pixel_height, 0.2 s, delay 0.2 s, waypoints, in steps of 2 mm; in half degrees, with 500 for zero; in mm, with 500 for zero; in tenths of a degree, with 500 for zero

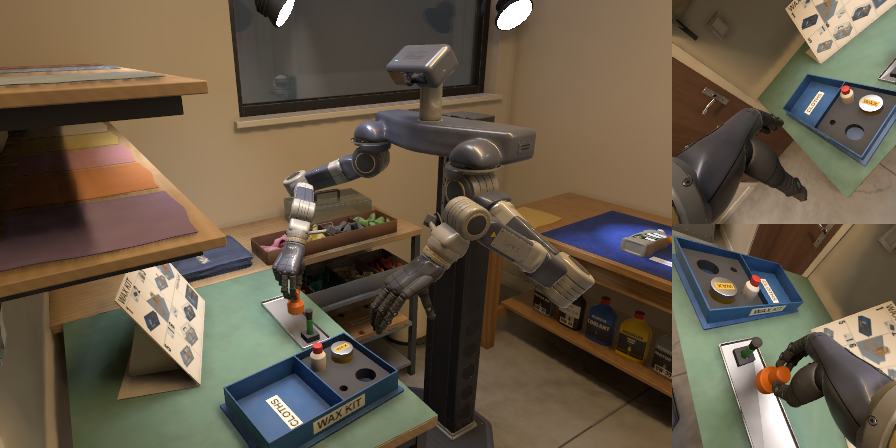R -136 658 1196, 0 100 0, -34 0 -94, 19, tips 15 29 124, 24 63 125, 5 64 125, -10 41 57, -21 40 52. L 121 513 817, 0 100 0, 98 0 22, 96, tips 15 12 123, 21 -106 124, 4 -106 125, -13 -107 122, -28 -104 102. Base. Camera 1576, -1 35 94, 100 3 0

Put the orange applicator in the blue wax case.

R297274492500498500486t502516496i499491497m500493497r499501499l500501499 L403317531500500501500 B500500500
